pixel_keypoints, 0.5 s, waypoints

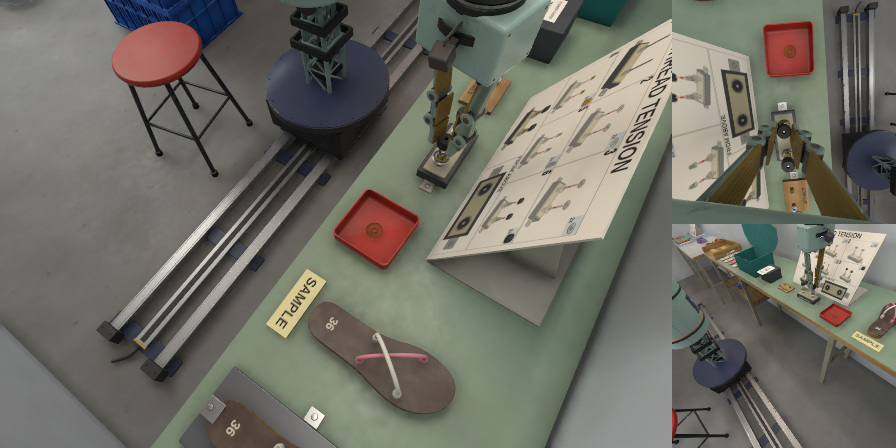R 182 -145 645, 8 46 88, -66 -65 39, 26. Camera 1381, -7 -46 -89

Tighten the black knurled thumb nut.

R625278498614378500606353497
